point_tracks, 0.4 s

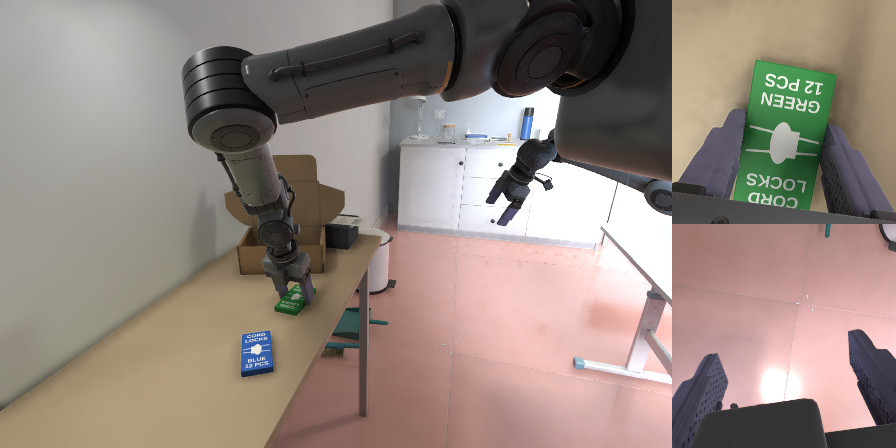R 505 -41 1144, -21 72 66, -3 -68 74, 94. L -95 168 865, 13 79 60, 93 11 -35, 56. Base. Camera 478, -2 -94 -35
0: (516.5, 179.2, 1.065)
1: (502.5, 222.1, 1.102)
2: (489.7, 198.4, 1.186)
10: (284.1, 256.7, 0.793)
11: (309.6, 296.5, 0.852)
12: (281.0, 290.9, 0.878)
base: (0.000, 0.000, 0.000)

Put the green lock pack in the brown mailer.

10: (284.0, 256.5, 0.794)
11: (308.7, 296.2, 0.853)
12: (281.6, 290.8, 0.878)
